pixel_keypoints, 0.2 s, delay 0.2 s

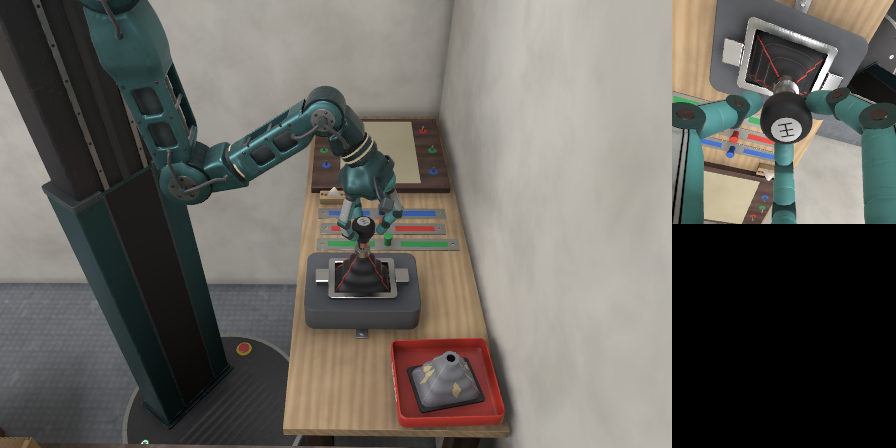R 53 2 998, 1 74 67, -98 -13 16, 44, tips 0 -30 152, 26 15 152, -27 16 152. Base. Camera 883, -1 -74 -67

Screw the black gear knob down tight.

R529423499541504500513498499t500508499i494496498m505497499
